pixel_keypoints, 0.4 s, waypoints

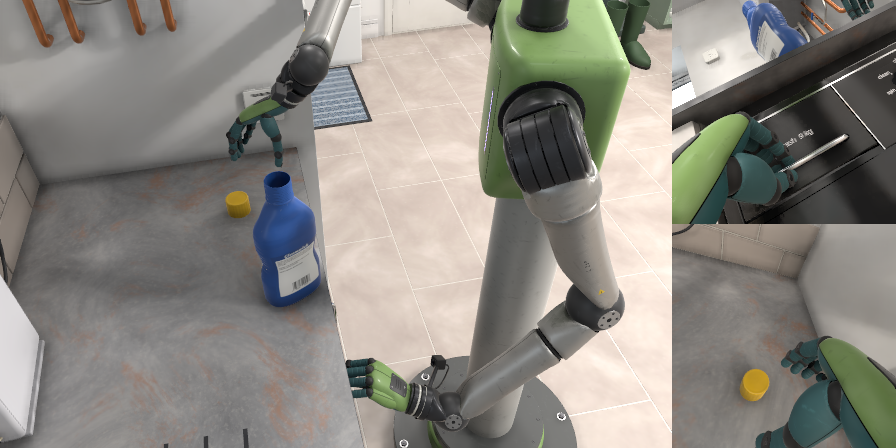R -161 -136 1226, -4 88 48, -95 -18 25, 80, tips 15 -1 124, 21 94 126, 4 94 125, -12 95 121, -28 93 108. L 5 298 1168, -91 15 38, 36 73 58, 0, tips 16 -41 124, 20 -57 125, 3 -50 125, -12 -48 121, -28 -52 109. Camera 1761, -5 -73 -68

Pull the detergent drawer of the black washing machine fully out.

R419313500445405499397393501t500500500i500500500m500500500l499502499 L582716503524725503521717503t504464479i499523489m502510494r500502499l501502499
